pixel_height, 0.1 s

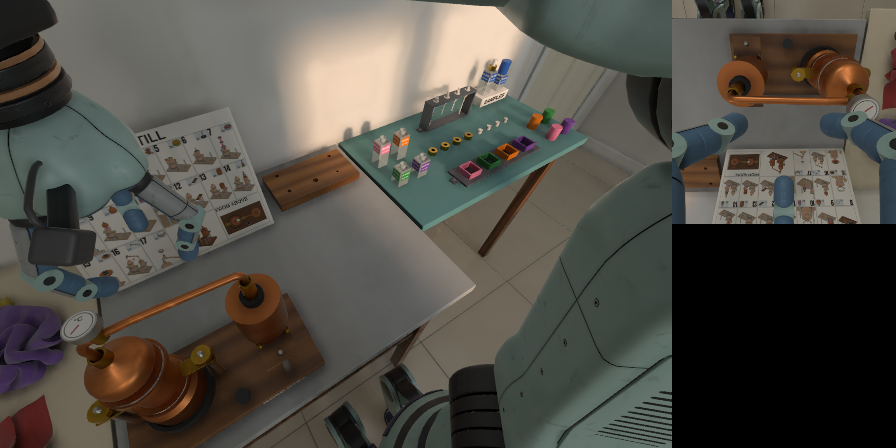R -186 238 160, -2 100 0, -100 -2 -3, 65, tips 0 -40 147, 35 20 146, -35 20 147. Base. Camera 627, 0 78 63, 100 0 0

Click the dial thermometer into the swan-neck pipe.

R182219400500500499501t500500500i501501499m500500500 B500500500
